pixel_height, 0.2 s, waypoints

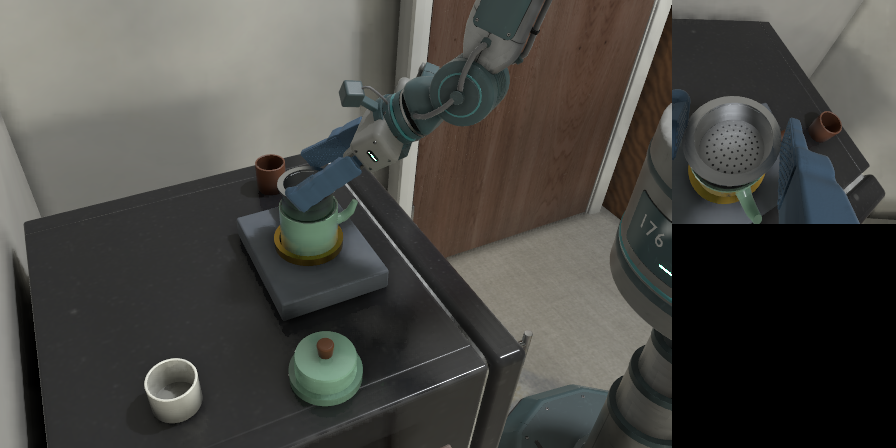R -31 482 718, -74 60 30, 29 -11 95, 77. Base. Camera 635, 0 64 77, 100 0 0

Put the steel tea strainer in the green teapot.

R312161149500500500490 B500500500
